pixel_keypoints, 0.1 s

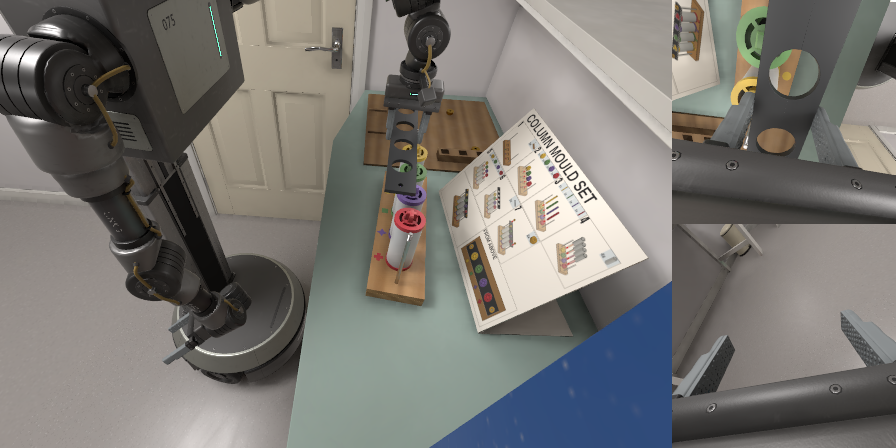R -455 329 902, -82 57 -5, -32 -39 86, 110. L 152 -198 726, -3 66 75, -98 -15 10, 57. Base. Camera 1487, 2 -67 -74

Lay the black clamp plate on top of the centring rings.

R372638500 L588311441560388448591394448
